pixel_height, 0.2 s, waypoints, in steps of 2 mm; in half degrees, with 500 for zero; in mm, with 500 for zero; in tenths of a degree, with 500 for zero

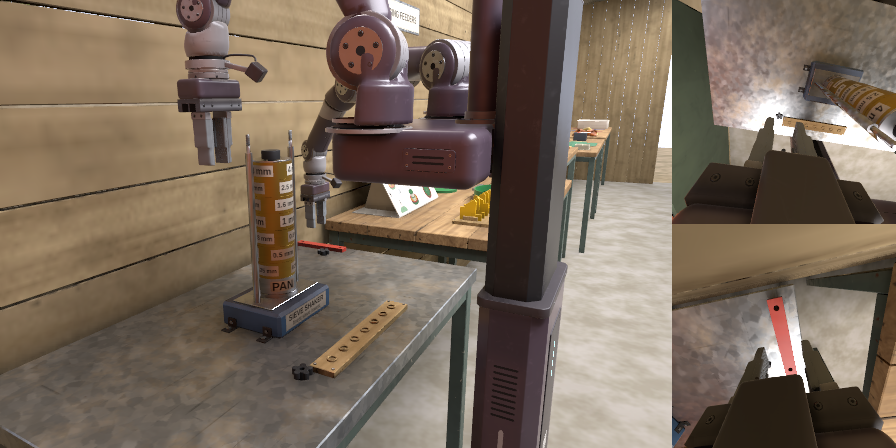R -67 368 1486, 0 100 0, 51 0 86, 48. L -202 87 813, 0 100 0, 51 0 86, 28. Base. Camera 1210, 0 24 97, 100 2 0

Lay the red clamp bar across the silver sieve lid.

R317227412 L218167552500491500512 B500500500
